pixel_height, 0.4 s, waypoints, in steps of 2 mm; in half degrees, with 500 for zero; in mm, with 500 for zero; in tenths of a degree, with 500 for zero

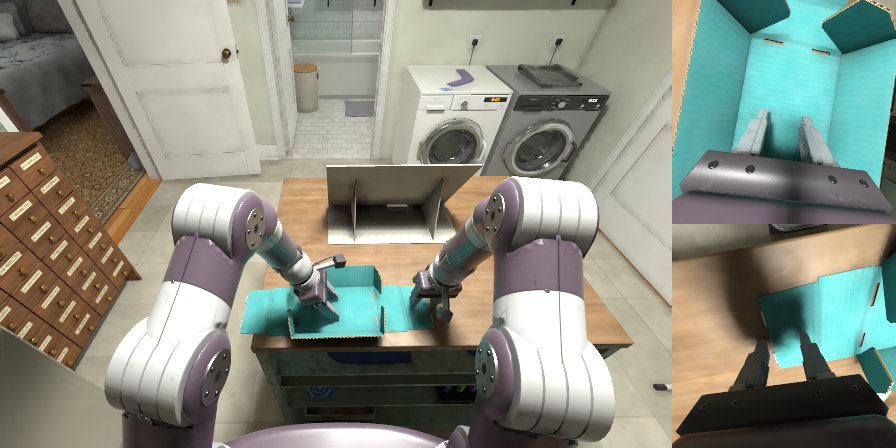R 226 679 422, -9 98 16, -100 -8 -4, 44. L -10 683 414, 45 89 2, 3 0 -100, 44. Base. Camera 1562, 0 69 72, 100 0 0

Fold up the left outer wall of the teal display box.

R422303435500501499500 L331306434500500501499 B500500500
